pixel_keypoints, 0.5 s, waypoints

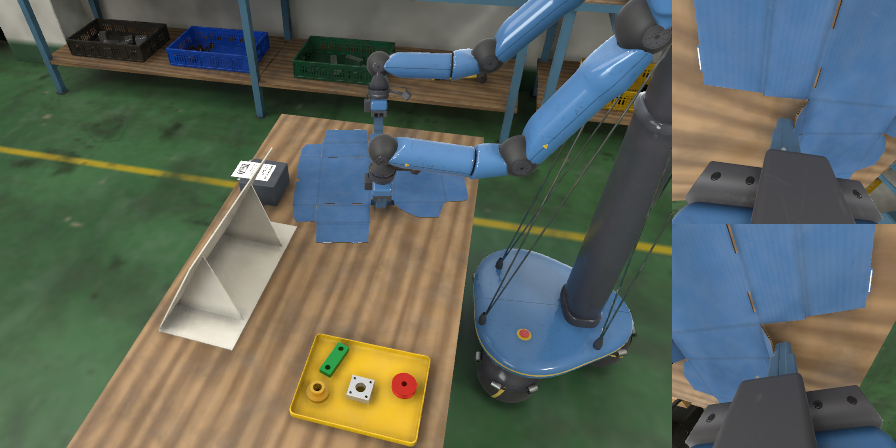R 137 -290 1720, 3 87 50, 5 -50 87, 0. L 125 -59 1476, 5 54 84, 3 -84 54, 0. Base. Camera 1027, -4 -73 -69

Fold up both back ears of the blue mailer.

R542328466541384471541380471 L544399537544440531544447530 B500500500
